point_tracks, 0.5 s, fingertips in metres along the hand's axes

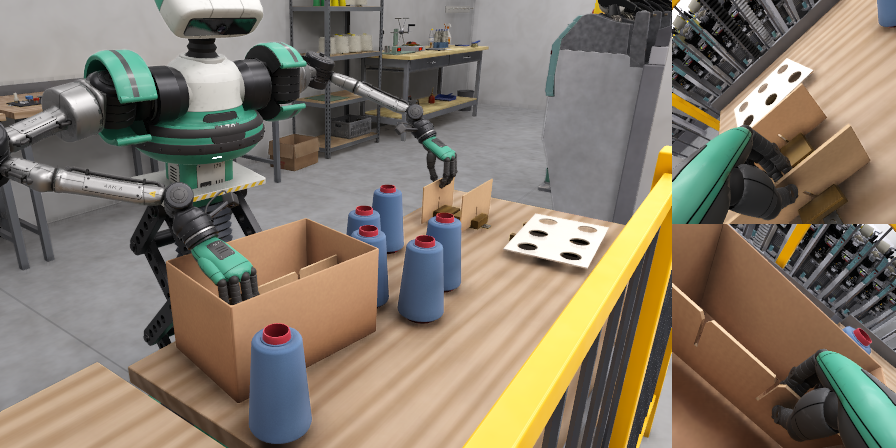R -168 153 975, 8 93 35, 79 15 -59, 0, tips 15 40 124, 21 55 125, 3 53 125, -13 51 121, -27 52 109. L 314 -124 1656, 4 94 34, -75 -20 63, 4, tips 15 -36 124, 21 -57 125, 4 -54 125, -12 -53 122, -28 -54 109. Base. Camera 597, 0 -93 -37
0: (231.0, 246.7, 0.934)
1: (237.0, 307.2, 0.981)
2: (244.7, 309.9, 0.969)
3 thumb: (0.015, 0.040, 0.124)
4 index: (0.021, 0.055, 0.125)
5 middle: (0.003, 0.053, 0.125)
6 ring: (-0.013, 0.051, 0.121)
7 little: (-0.027, 0.052, 0.109)
10: (439.9, 142.8, 1.615)
11: (435.2, 181.4, 1.663)
12: (442.2, 182.6, 1.648)
13 thumb: (0.015, -0.036, 0.124)
14 index: (0.021, -0.057, 0.125)
15 middle: (0.004, -0.054, 0.125)
16 ring: (-0.012, -0.053, 0.122)
17 little: (-0.028, -0.054, 0.109)
base: (0.000, 0.000, 0.000)

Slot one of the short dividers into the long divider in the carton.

0: (231.1, 250.0, 0.938)
1: (236.9, 310.2, 0.985)
2: (244.4, 313.1, 0.973)
3 thumb: (0.014, 0.054, 0.118)
4 index: (0.020, 0.047, 0.122)
5 middle: (0.004, 0.051, 0.124)
6 ring: (-0.013, 0.050, 0.121)
10: (439.9, 142.9, 1.615)
11: (435.9, 181.6, 1.662)
12: (441.6, 182.6, 1.649)
13 thumb: (0.017, -0.053, 0.119)
14 index: (0.020, -0.047, 0.122)
15 middle: (0.004, -0.048, 0.122)
16 ring: (-0.012, -0.047, 0.120)
17 little: (-0.027, -0.051, 0.109)
